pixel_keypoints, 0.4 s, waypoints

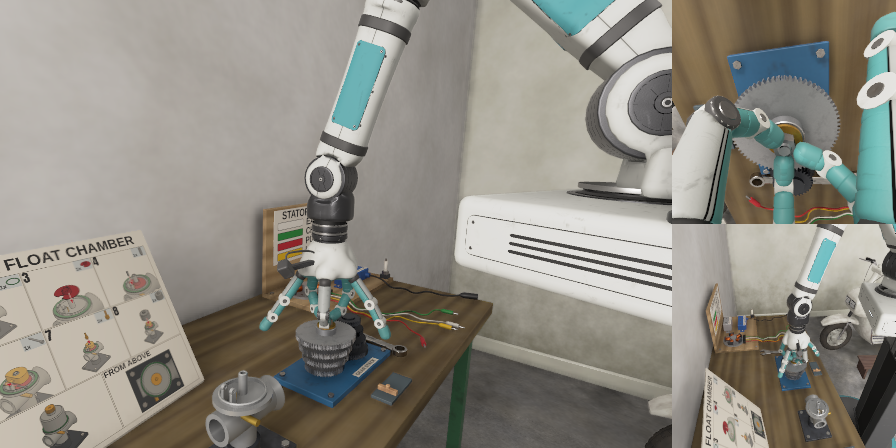R -17 172 701, -4 98 18, 8 -18 98, 15, tips 0 -14 132, 100 -32 140, 10 13 132, -10 13 133, -100 -33 139. Base. Camera 400, 4 -98 -18

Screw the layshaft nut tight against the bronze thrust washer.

R492548497485649511493644484t500518484i499500500m488487486r510484486l508502505 B500500500
